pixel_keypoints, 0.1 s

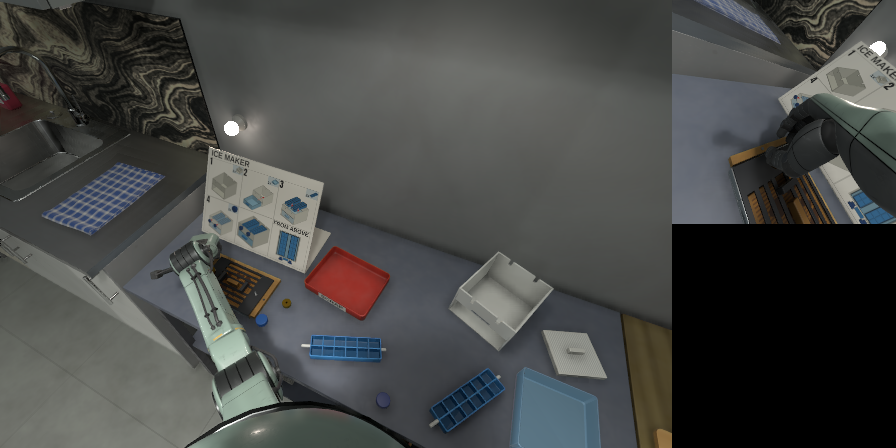R -397 126 1005, -4 60 80, -23 -79 57, 27, tips 34 40 146, 31 86 150, 8 86 150, -13 48 79. Base. Head -18 47. Camera 881, 0 -68 -73

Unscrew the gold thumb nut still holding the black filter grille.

R359535492371583484371552500t473473503m500500500r500500500 B500500498 E501500
